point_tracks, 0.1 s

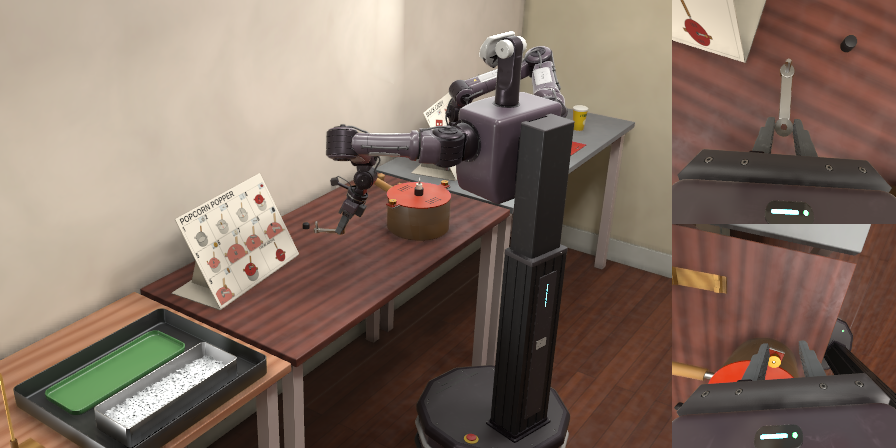R 428 -203 3168, 0 90 43, 92 17 -35, 42. L 16 13 2965, -38 80 47, 32 -36 88, 26. Base. Camera 2146, 0 -90 -43
0: (455.8, 134.9, 3.117)
1: (445.5, 165.3, 3.179)
2: (462.3, 167.7, 3.158)
10: (354.0, 198.1, 2.909)
11: (342.0, 224.5, 2.986)
12: (337.7, 229.5, 2.945)
base: (0.000, 0.000, 0.000)

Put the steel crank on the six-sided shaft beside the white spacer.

0: (455.8, 134.9, 3.117)
1: (445.5, 165.3, 3.180)
2: (462.2, 167.8, 3.158)
10: (357.3, 192.1, 2.911)
11: (346.1, 220.3, 2.978)
12: (343.4, 222.2, 2.962)
